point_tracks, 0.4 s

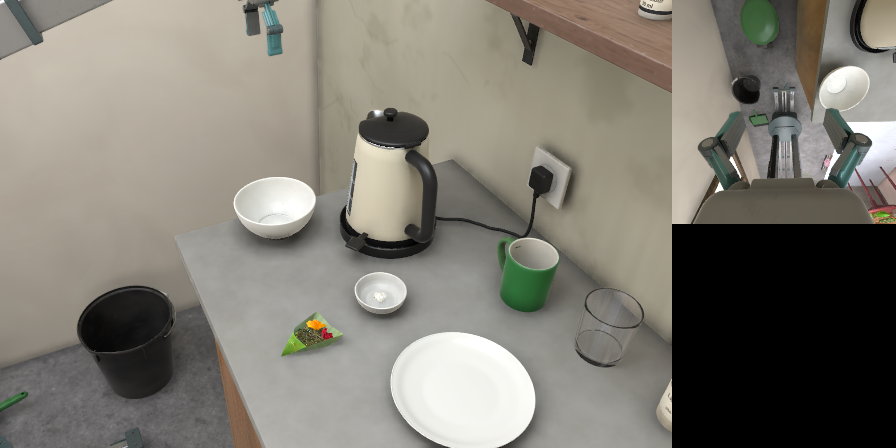R -134 -333 1152, 0 79 62, 45 55 -70, 96. Base. Camera 732, 0 -79 -62
0: (258.1, -23.3, 1.078)
1: (252.0, 32.9, 1.193)
2: (274.9, 54.6, 1.111)
base: (0.000, 0.000, 0.000)

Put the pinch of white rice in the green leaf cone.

0: (257.4, -23.7, 1.078)
1: (251.4, 32.6, 1.192)
2: (274.3, 54.3, 1.111)
base: (0.083, -0.001, -0.003)
